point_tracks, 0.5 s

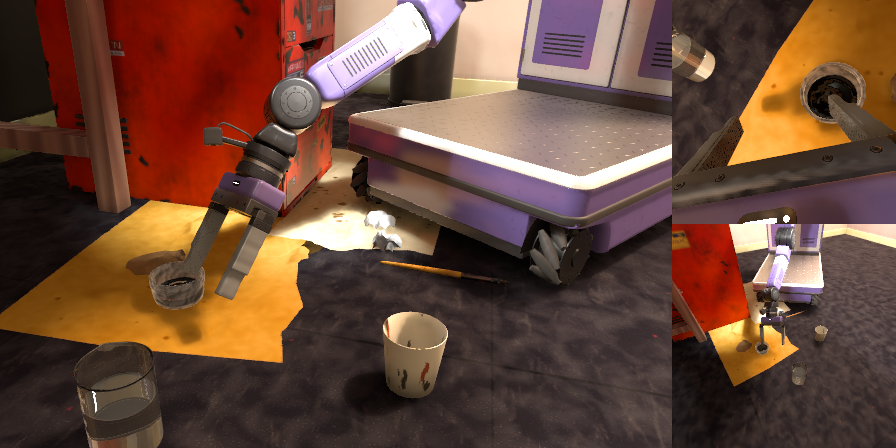R -173 71 729, -42 90 -10, -58 -18 79, 110. Camera 422, 3 -92 -40
0: (246.6, 196.1, 0.741)
1: (228.0, 288.4, 0.677)
2: (190.1, 263.5, 0.780)

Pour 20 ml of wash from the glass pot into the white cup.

0: (251.8, 174.5, 0.767)
1: (229.6, 261.0, 0.704)
2: (188.2, 234.4, 0.800)
